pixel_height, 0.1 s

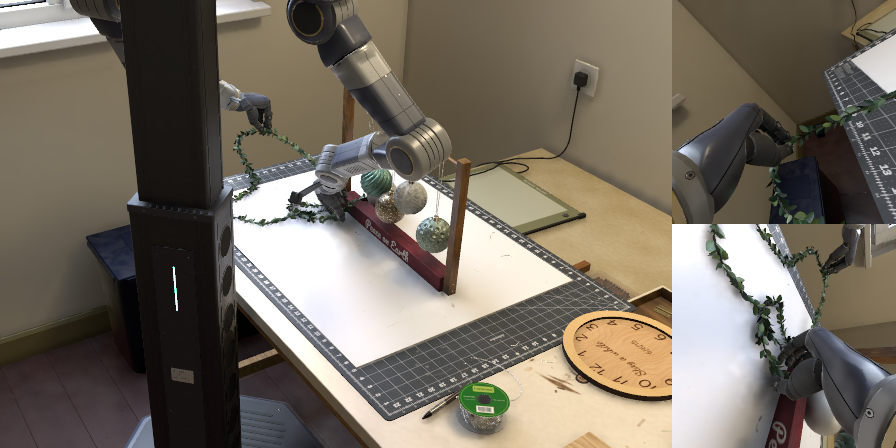R 30 1001 1745, 38 91 20, -47 0 88, 26, tips 15 26 125, 21 67 126, 4 67 125, -13 68 122, -27 70 109. L -166 961 2117, 23 95 21, -65 31 -69, 0, tips 16 -41 124, 22 -52 126, 6 -52 126, -12 -47 122, -28 -49 109. Camera 1088, 1 51 86, 100 -3 0

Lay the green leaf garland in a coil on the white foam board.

R336212087500500500498t500503500i500498500m500497500r500497500l500498500 L264128127t505461476i497524488m499512493r500500500
